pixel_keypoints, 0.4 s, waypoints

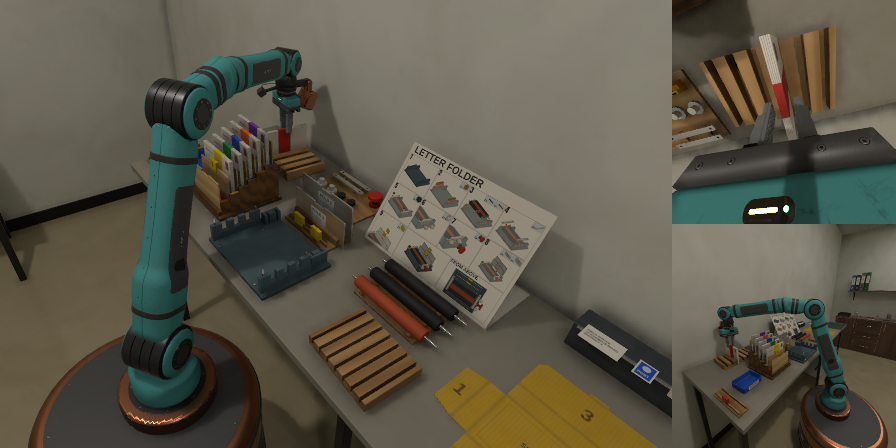R -173 -336 1573, -6 80 59, -57 -52 64, 27. Camera 802, 6 -80 -59

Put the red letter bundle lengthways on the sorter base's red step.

R449305499451357506448353495
